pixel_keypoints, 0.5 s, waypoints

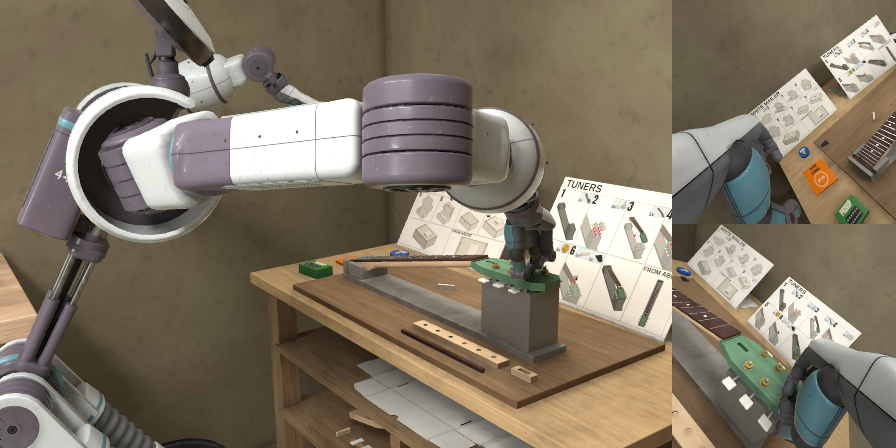R 357 98 1276, 8 96 27, 67 -26 69, 0, tips 24 43 133, 27 71 136, 9 54 92. L -74 -215 1881, 4 97 23, -94 12 -33, 42, tips 22 -16 147, 21 -101 148, 9 -55 93. Base. Camera 566, -4 -97 -23

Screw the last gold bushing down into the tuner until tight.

R690485501688580501694576499t502516492i503486491m500500492 L470315500463382501482380499t499499500i500500500m500500499 B500500500
